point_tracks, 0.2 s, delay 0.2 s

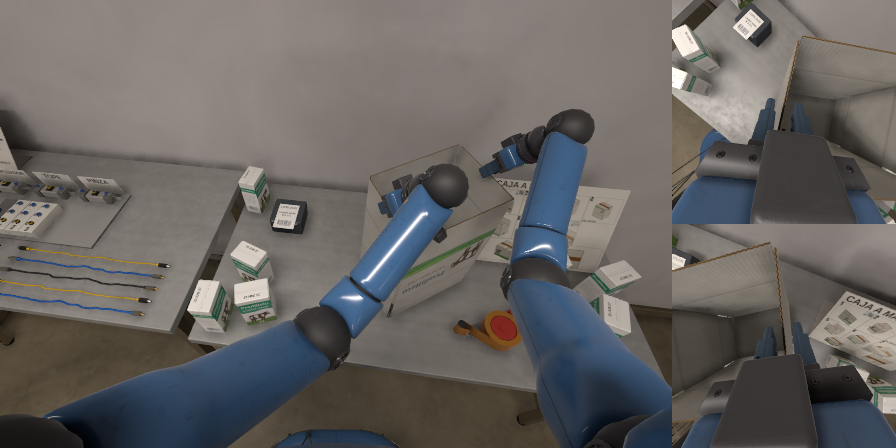R 402 -141 818, -21 18 96, 91 -32 26, 26. L 127 -44 738, -24 8 97, 91 -32 25, 26. Base. Head 0 52. Camera 975, 0 -62 -78
0: (525.9, 150.3, 0.702)
1: (482.3, 171.3, 0.812)
2: (496.3, 166.3, 0.823)
10: (413.5, 195.9, 0.622)
11: (397.3, 201.4, 0.744)
12: (380.3, 207.5, 0.732)
base: (0.000, 0.000, 0.000)
head: (0.001, 0.900)

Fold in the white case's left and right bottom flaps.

0: (527.0, 131.9, 0.709)
1: (487.6, 155.0, 0.821)
2: (493.6, 152.8, 0.826)
10: (393.5, 176.5, 0.614)
11: (382.6, 192.8, 0.733)
12: (373.6, 194.4, 0.730)
